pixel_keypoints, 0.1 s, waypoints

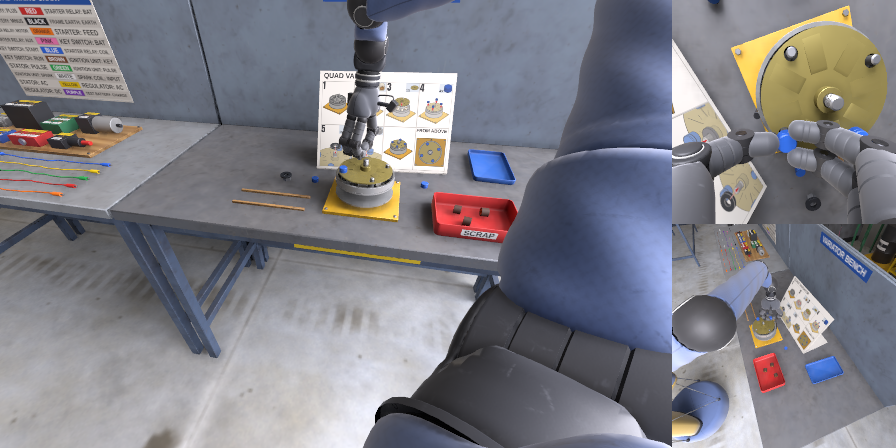R 67 -197 837, -5 81 58, -55 47 -69, 8, tips 0 -16 158, 15 14 160, -15 15 160. Base. Head -43 39. Camera 484, 0 -78 -63

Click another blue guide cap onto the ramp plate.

R527337509524400506521402513t500506497i500493497m500492496 B500500500 E503500
